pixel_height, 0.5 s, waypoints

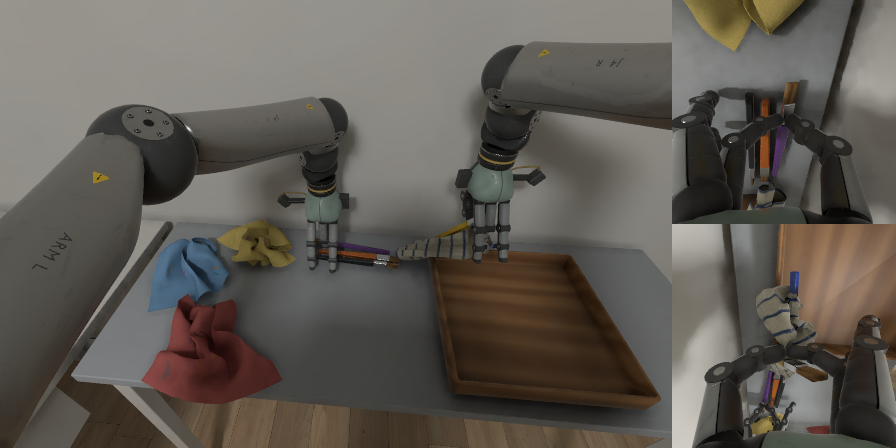R 273 436 494, 0 100 -1, 8 -1 -100, 0, tips 0 -8 129, 23 88 141, 0 9 131, -23 82 143. L -19 525 554, 6 100 5, 14 -6 99, 0, tips 0 10 144, 23 -78 145, 0 -8 145, -23 -87 141. Base. Camera 552, 0 66 75, 100 0 0

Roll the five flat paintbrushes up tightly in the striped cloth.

R471225117500501500501t500504498i500504497m500495497r500500500 L327237027500500498503t500501500i500500500m500499500r500500500 B500500500
